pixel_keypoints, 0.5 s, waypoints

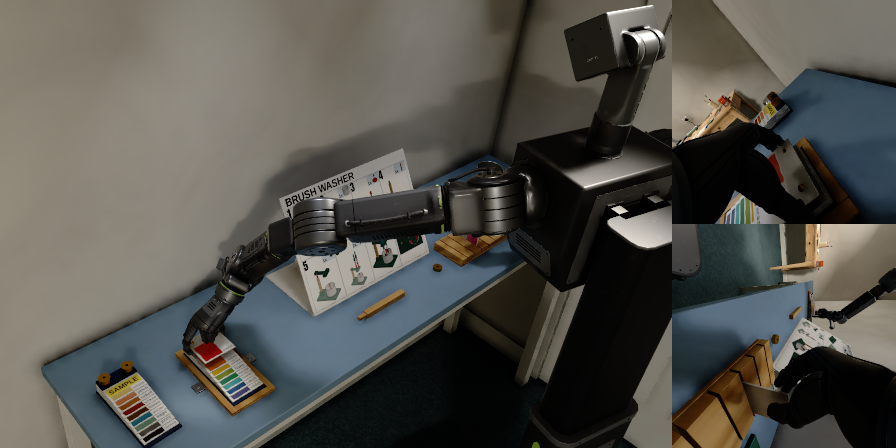R 387 15 1896, -54 24 80, -72 36 -59, 19, tips 13 24 105, 20 55 105, 6 55 106, -8 33 56, -18 33 50. L -288 255 1520, -11 82 56, 73 -32 61, 76, tips 13 5 104, 20 -84 105, 5 -83 105, -8 -35 48, -18 -34 44. Base. Camera 1157, 8 -81 -58

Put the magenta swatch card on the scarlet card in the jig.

R671491500642504498636509502t500506500i500495500m500493500l500500500 L369612502384662499354685505t500492502i500506502m500504501r500500500l500499499 B500500500
